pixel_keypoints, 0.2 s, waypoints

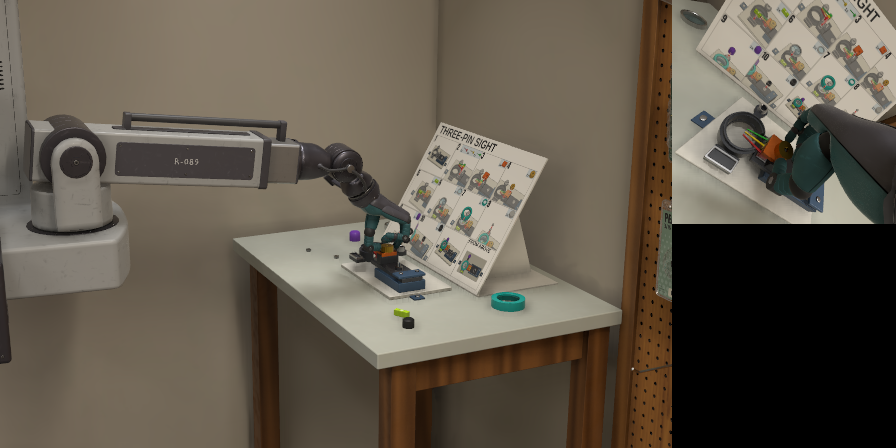R 106 57 2249, 0 96 28, 91 -12 40, 11, tips 17 26 104, 18 69 106, 7 36 87, -9 31 78, -18 32 70. Base. Camera 733, 0 -96 -28

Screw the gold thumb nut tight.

R551455500545541501556538499t500504500i500494499m500500500r500500499l500501500 B500500500
